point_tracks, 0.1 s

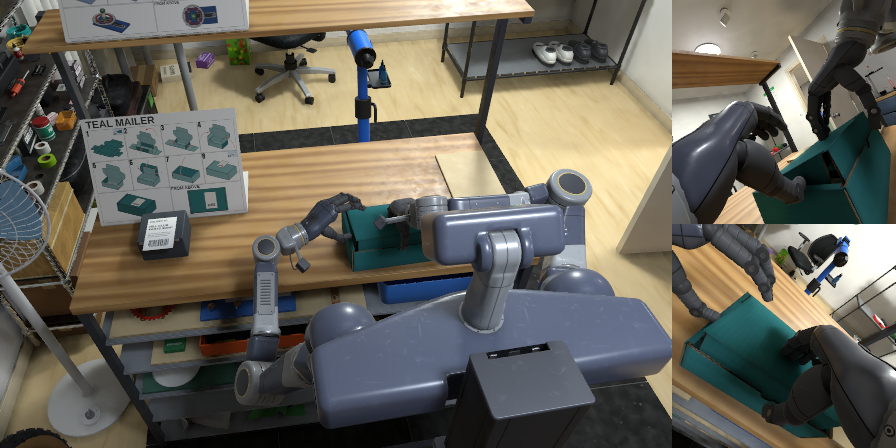R 157 21 1314, -1 62 79, -23 -77 60, 70, tips 15 4 124, 21 90 125, 4 90 125, -13 90 121, -28 92 108. L 44 -6 1328, 78 9 62, -36 87 33, 68, tips 17 -7 122, 21 -90 126, 4 -90 125, -12 -92 121, -28 -93 108. Base. Camera 1926, -2 -71 -71
0: (402.7, 200.2, 1.220)
1: (402.9, 245.6, 1.287)
2: (392.1, 217.7, 1.341)
3: (0.015, 0.004, 0.124)
4: (0.021, 0.090, 0.125)
5: (0.004, 0.090, 0.125)
6: (-0.013, 0.090, 0.121)
7: (-0.028, 0.092, 0.108)
10: (314.3, 216.1, 1.254)
11: (346.0, 235.7, 1.343)
12: (358.9, 205.5, 1.314)
13: (0.017, -0.007, 0.122)
14: (0.021, -0.090, 0.126)
15: (0.004, -0.090, 0.125)
16: (-0.012, -0.092, 0.121)
17: (-0.028, -0.093, 0.108)
base: (0.000, 0.000, 0.000)

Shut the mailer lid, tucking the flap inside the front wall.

0: (402.7, 202.7, 1.220)
1: (403.0, 248.1, 1.286)
2: (392.4, 221.1, 1.340)
5: (0.004, 0.085, 0.125)
10: (315.2, 218.2, 1.260)
11: (345.5, 240.6, 1.351)
12: (360.9, 205.5, 1.317)
13: (0.017, 0.008, 0.121)
